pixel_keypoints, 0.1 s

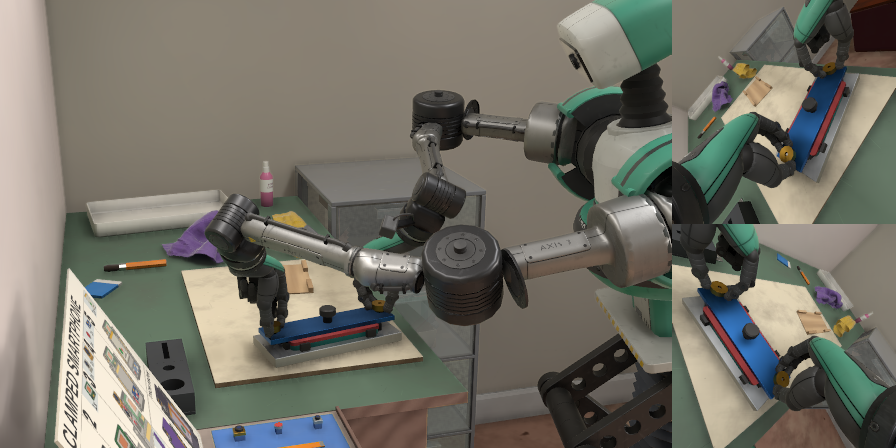R 70 128 1408, 3 95 30, -76 -17 62, 18, tips 14 30 124, 24 63 125, 6 65 125, -10 43 56, -22 42 51. L -99 153 1331, 4 95 29, -18 30 -94, 18, tips 15 -30 124, 25 -63 125, 7 -63 125, -10 -43 56, -22 -42 51. Base. Camera 599, 0 -96 -29

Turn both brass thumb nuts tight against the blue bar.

R541511500547619503537614497t503520494i499491497m500488495r500500500l500500500 L430537500433651505436642495t495482494i498511497m499508497r500500500l501500500 B500500500
